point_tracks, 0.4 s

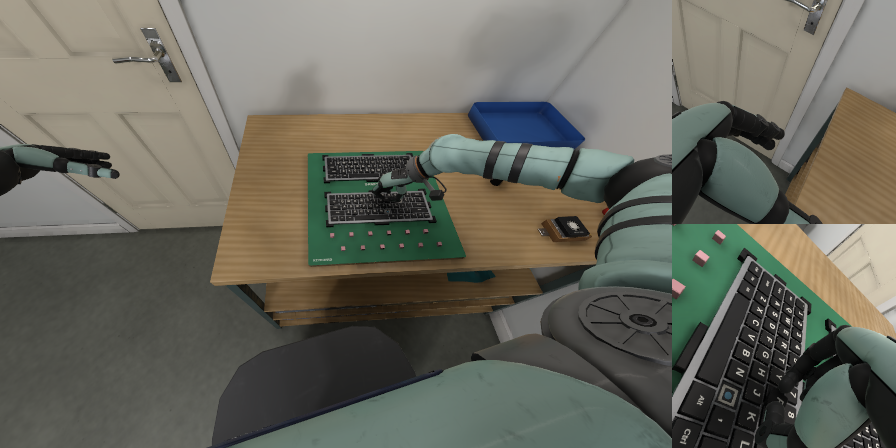R 140 -69 652, -2 54 84, -97 -23 12, 5, tips 15 26 90, 15 50 92, 5 37 55. L -346 -87 348, 66 -7 75, 71 37 -60, 81, tips 13 10 103, 18 -89 104, 3 -89 105. Camera 1359, 3 -54 -84
0: (394.9, 167.0, 0.551)
1: (389.0, 199.4, 0.651)
2: (380.2, 197.5, 0.654)
3: (0.015, 0.026, 0.090)
4: (0.015, 0.050, 0.092)
5: (0.005, 0.037, 0.055)
10: (-46.9, 152.5, 0.258)
11: (108.7, 172.8, 0.318)
12: (100.7, 157.8, 0.377)
13: (0.013, 0.010, 0.103)
14: (0.018, -0.089, 0.104)
15: (0.003, -0.089, 0.105)

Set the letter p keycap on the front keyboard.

0: (411.7, 167.0, 0.565)
1: (401.9, 197.9, 0.667)
2: (395.1, 197.9, 0.666)
3: (0.015, 0.029, 0.089)
4: (0.015, 0.046, 0.090)
10: (-46.5, 152.3, 0.258)
11: (109.4, 172.6, 0.317)
12: (101.1, 157.7, 0.377)
